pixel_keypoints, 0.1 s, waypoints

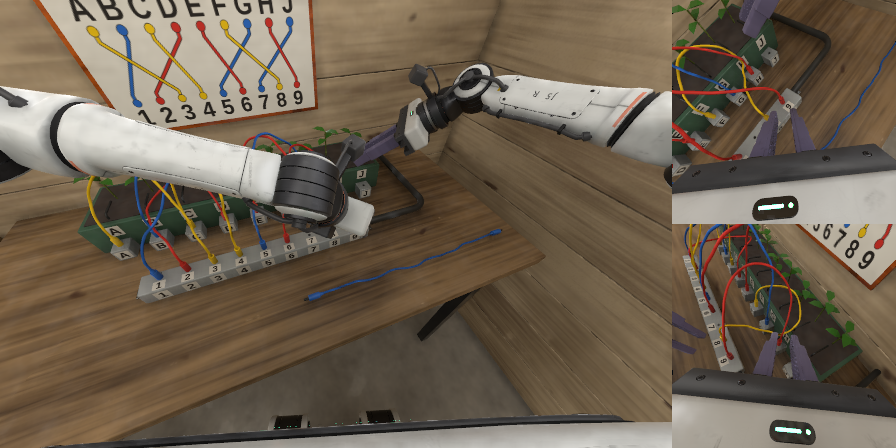R 61 -170 564, -72 26 65, 26 -76 60, 23. L 20 -8 489, 20 12 97, 91 35 -23, 24. Base. Camera 467, 0 -67 -74

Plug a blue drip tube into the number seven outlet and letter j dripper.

R579317404533381428535366430 L498470437516501449498489451 B500500500
